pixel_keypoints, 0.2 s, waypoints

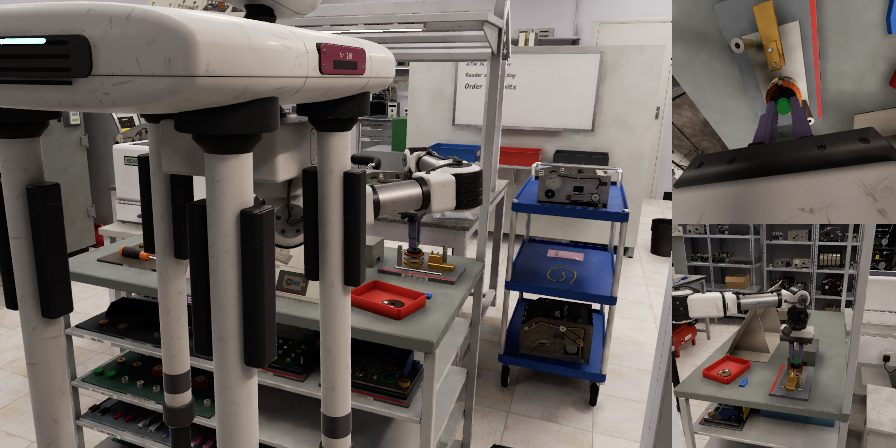R 212 49 1540, 0 97 25, -42 23 -88, 19. Base. Camera 514, 1 -97 -25

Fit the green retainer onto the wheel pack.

R578462502578525496576527507 B500500500
